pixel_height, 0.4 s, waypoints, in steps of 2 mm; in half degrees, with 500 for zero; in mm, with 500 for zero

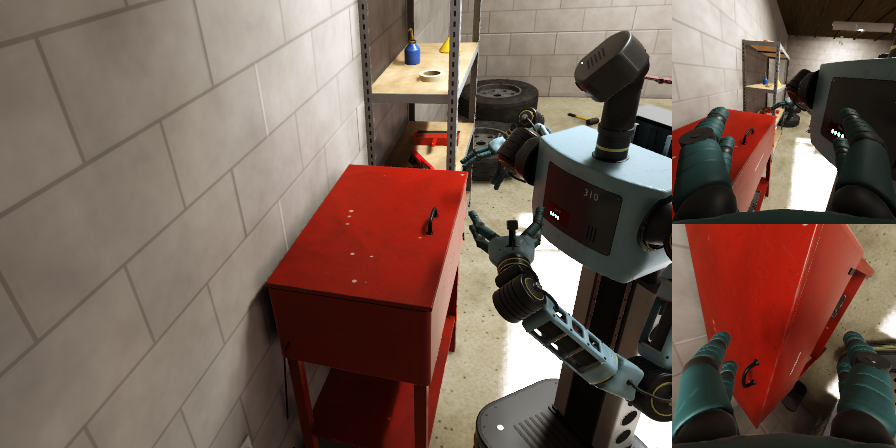R 401 762 1479, -64 77 1, 77 64 -1, 112, tips 18 -64 132, 19 70 130, -19 69 130, -19 -64 132. L 301 575 890, 17 -10 98, 98 -8 -18, 112, tips 19 66 131, 19 -66 131, -19 -66 131, -19 66 131. Camera 1707, -5 52 85, 100 9 0

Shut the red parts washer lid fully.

R485169478500500500500t500498499i500497501m500497501r500498500 L505220566
